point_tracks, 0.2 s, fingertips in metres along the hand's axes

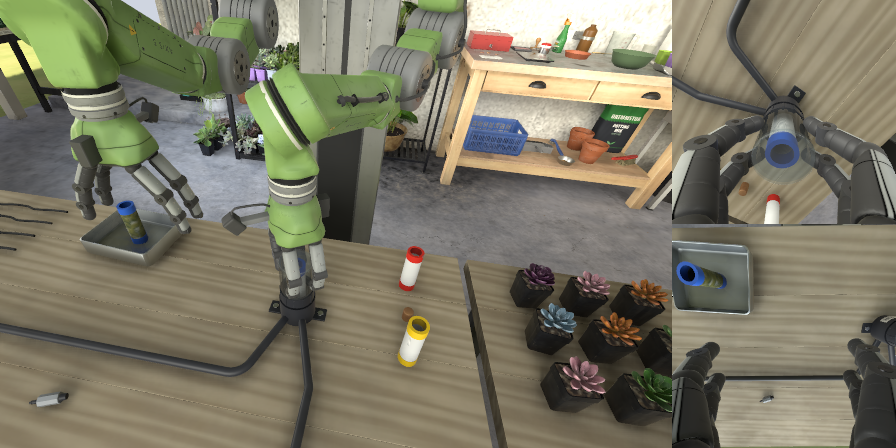R -288 -19 478, -5 77 63, 99 14 -8, 126, tips 19 -74 146, 18 73 147, -18 73 147, -18 -74 146. L -62 76 499, -5 77 63, -39 -60 70, 39, tips 19 27 146, 18 -28 146, -18 -27 147, -18 27 147. Base. Camera 477, 5 -77 -63
0: (110.9, 134.2, 0.402)
1: (97.0, 204.0, 0.484)
2: (188.5, 216.9, 0.472)
3 thumb: (0.019, -0.074, 0.146)
4 index: (0.018, 0.073, 0.147)
5 middle: (-0.018, 0.073, 0.147)
6 ring: (-0.018, -0.074, 0.146)
10: (292.9, 210.2, 0.423)
11: (290.0, 258.9, 0.520)
12: (301.6, 285.3, 0.479)
13 thumb: (0.019, 0.027, 0.146)
14 index: (0.018, -0.028, 0.146)
15 middle: (-0.018, -0.027, 0.147)
16 ring: (-0.018, 0.027, 0.147)
base: (0.000, 0.000, 0.000)

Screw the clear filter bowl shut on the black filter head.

0: (110.6, 134.3, 0.402)
1: (96.9, 204.1, 0.484)
2: (188.4, 216.9, 0.472)
4 index: (0.018, 0.074, 0.147)
5 middle: (-0.018, 0.074, 0.147)
10: (292.9, 210.0, 0.423)
11: (289.6, 258.1, 0.521)
12: (302.1, 285.7, 0.478)
13 thumb: (0.019, 0.028, 0.146)
14 index: (0.018, -0.030, 0.146)
15 middle: (-0.018, -0.029, 0.147)
16 ring: (-0.018, 0.029, 0.147)
